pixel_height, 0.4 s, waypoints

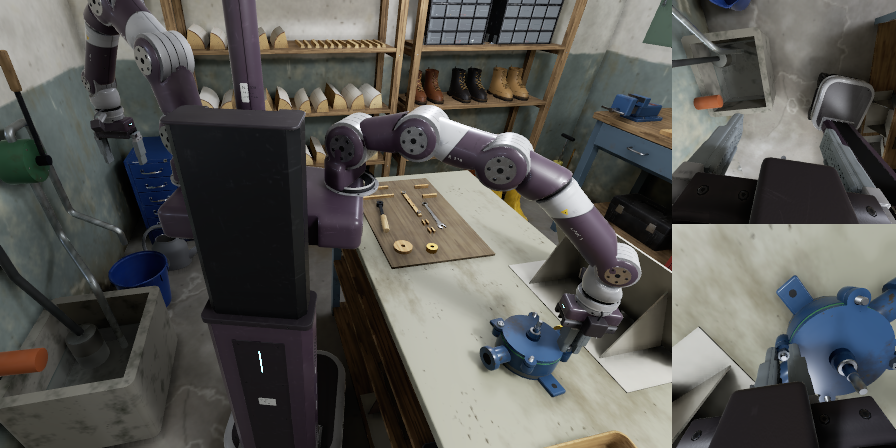R 515 636 487, 0 100 -1, -98 0 20, 14. L -626 453 995, 0 100 0, 100 0 -8, 94. Base. Camera 716, 1 56 83, 100 -2 0

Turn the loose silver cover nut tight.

R568343081500604499486 L125158263 B500500500
